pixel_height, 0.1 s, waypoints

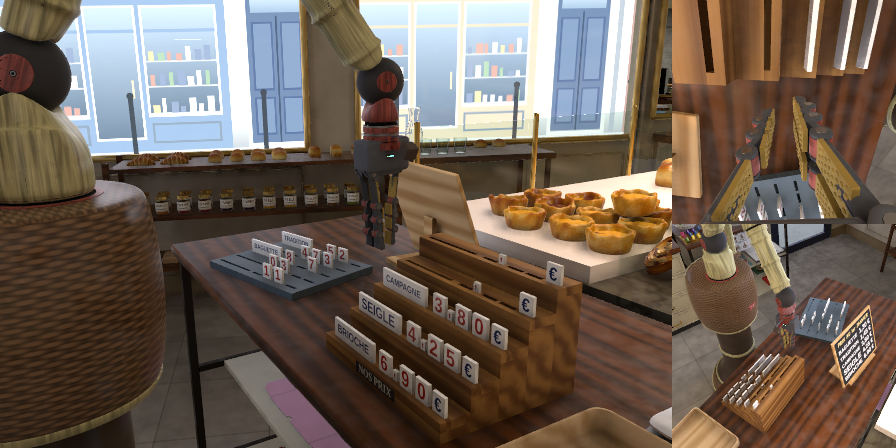R 79 295 1041, 1 100 0, -83 1 -55, 21. Base. Camera 473, -1 25 97, 100 2 0

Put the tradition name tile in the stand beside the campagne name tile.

R363232160501499501499 B500500500
